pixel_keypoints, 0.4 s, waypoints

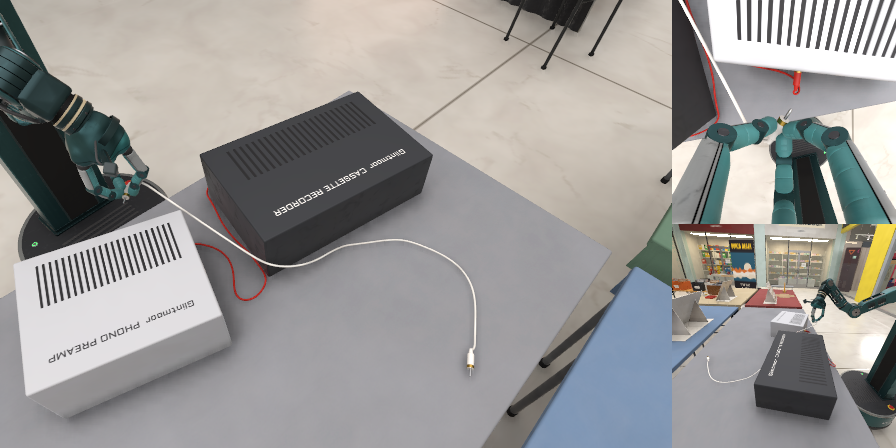R -392 -64 796, -2 64 77, -100 4 -5, 5, tips 0 -17 152, 6 4 149, -6 4 149. Base. Camera 1563, 6 -61 -79

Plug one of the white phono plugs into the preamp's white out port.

R261371500301446501273448499t500535477i470483470m530483471 B490500500
